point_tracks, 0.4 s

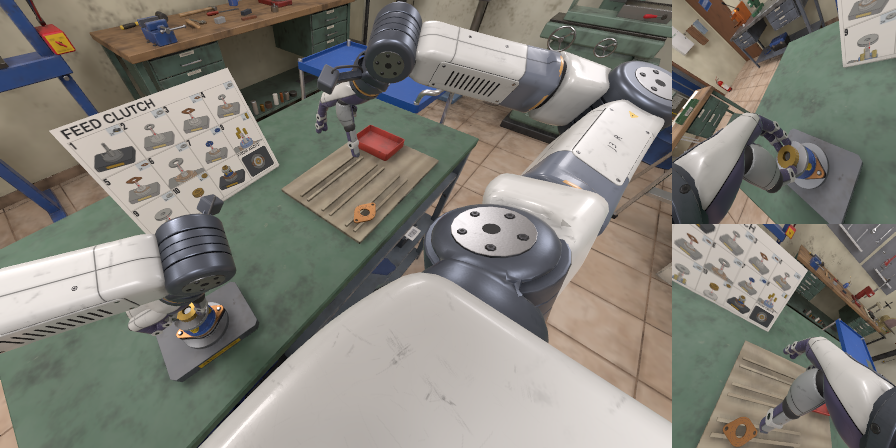R 4 -185 552, 0 62 78, -62 -62 49, 96, tips 15 -12 123, 23 106 124, 6 106 125, -10 40 66, -21 39 60. L -259 148 441, 0 62 78, 100 -5 4, 28, tips 14 -25 124, 23 -68 125, 5 -68 125, -10 -43 56, -22 -42 51. Base. Camera 549, 0 -62 -78
0: (336.9, 78.7, 0.458)
1: (354.1, 150.5, 0.523)
2: (320.9, 126.1, 0.580)
3: (0.015, -0.012, 0.123)
4: (0.023, 0.106, 0.124)
5: (0.006, 0.106, 0.125)
6: (-0.010, 0.040, 0.066)
7: (-0.021, 0.039, 0.060)
10: (144.4, 277.3, 0.347)
11: (199.5, 307.8, 0.442)
12: (170.9, 309.5, 0.440)
13: (0.014, -0.025, 0.124)
14: (0.023, -0.068, 0.125)
15: (0.005, -0.068, 0.125)
16: (-0.010, -0.043, 0.056)
17: (-0.022, -0.042, 0.051)
base: (0.000, 0.000, 0.000)

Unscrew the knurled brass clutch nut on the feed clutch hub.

0: (336.7, 78.9, 0.458)
1: (354.0, 150.6, 0.524)
2: (320.8, 126.4, 0.581)
5: (0.005, 0.106, 0.125)
10: (143.8, 276.5, 0.346)
11: (198.7, 303.7, 0.445)
12: (169.7, 313.1, 0.435)
13: (0.015, -0.024, 0.124)
14: (0.023, -0.069, 0.125)
15: (0.006, -0.069, 0.125)
16: (-0.011, -0.043, 0.056)
17: (-0.021, -0.041, 0.052)
